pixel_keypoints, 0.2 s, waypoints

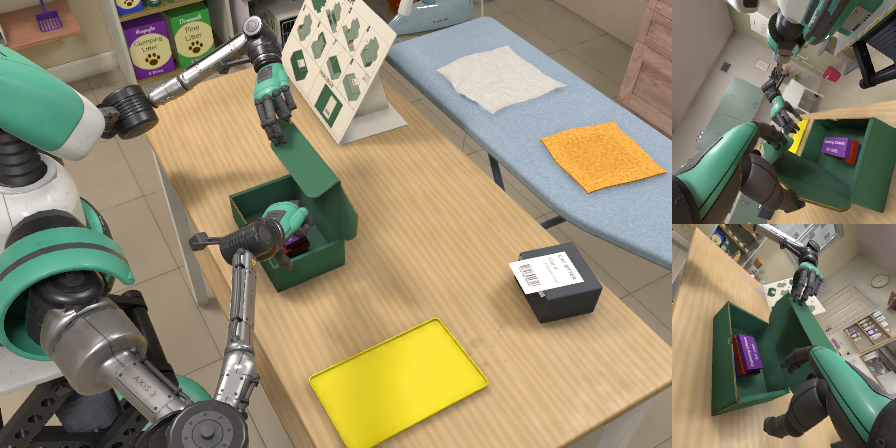R -82 34 1230, 29 48 83, 14 -87 47, 74, tips 15 2 124, 24 91 125, 7 91 125, -10 40 66, -22 40 60. L -106 -187 1355, 42 86 28, 15 -37 92, 74, tips 15 -2 125, 24 -91 126, 6 -91 126, -10 -40 66, -22 -39 60. Base. Camera 1026, -3 -70 -71

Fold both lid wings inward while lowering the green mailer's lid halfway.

R434503462460584466458510470t500500500i500500500m500500500r500500500l500500500 L422282501451357495444370508t500494500i500502500m500504499r500500497l500500498 B500500500
